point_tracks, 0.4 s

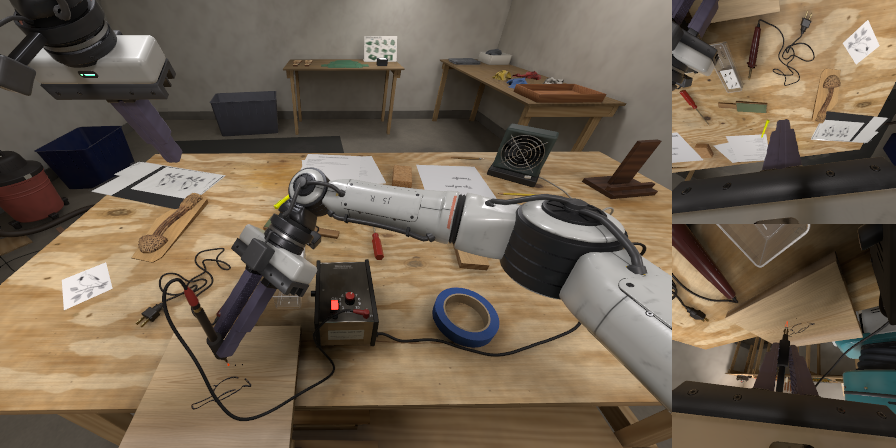R -167 173 399, -52 85 -5, 75 42 -52, 18. L -264 -115 433, -1 43 90, -100 1 -2, 0. Base. Head 0 39. Camera 471, 0 -78 -63
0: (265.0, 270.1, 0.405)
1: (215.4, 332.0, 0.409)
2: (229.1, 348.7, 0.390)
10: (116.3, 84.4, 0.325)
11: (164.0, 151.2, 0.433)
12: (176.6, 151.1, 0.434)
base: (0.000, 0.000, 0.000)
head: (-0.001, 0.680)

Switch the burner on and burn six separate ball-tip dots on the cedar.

0: (261.1, 268.0, 0.402)
1: (214.8, 334.3, 0.402)
2: (221.9, 343.1, 0.392)
10: (116.3, 84.5, 0.325)
11: (163.9, 151.2, 0.434)
12: (176.5, 151.1, 0.434)
head: (0.000, 0.679)
